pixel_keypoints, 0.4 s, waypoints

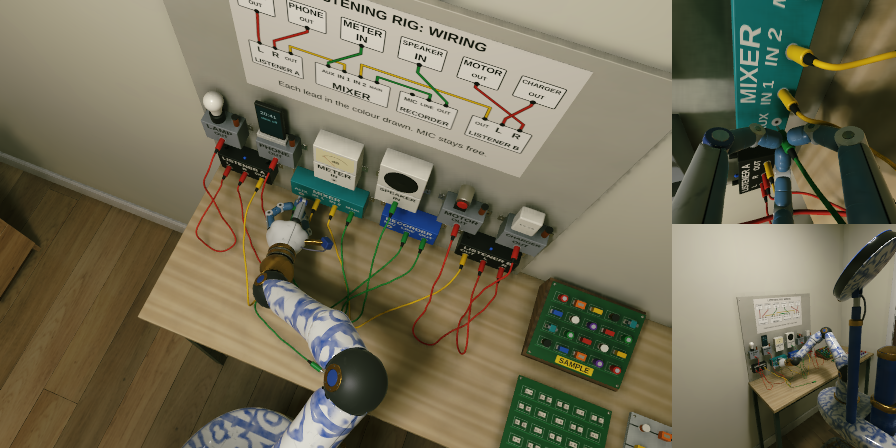R -90 -44 1281, 15 -69 71, -45 59 67, 9, tips 0 -11 132, 12 5 134, -12 5 133. Base. Camera 1282, 1 -38 -93

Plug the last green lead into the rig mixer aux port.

R449522502461462504458471499t500500500i495501497m505501498 B500500500
